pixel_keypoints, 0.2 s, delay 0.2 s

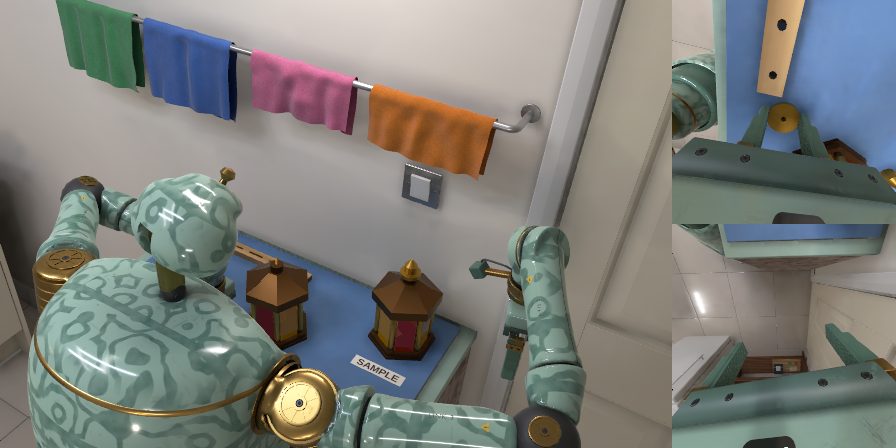R 301 209 1153, -3 80 59, 33 -55 76, 110. L -269 237 1495, -3 80 60, 52 -50 69, 40. Base. Camera 1119, 4 -80 -60

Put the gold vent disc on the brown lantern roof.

R689604500 L379556471391610470373631474 B500500500
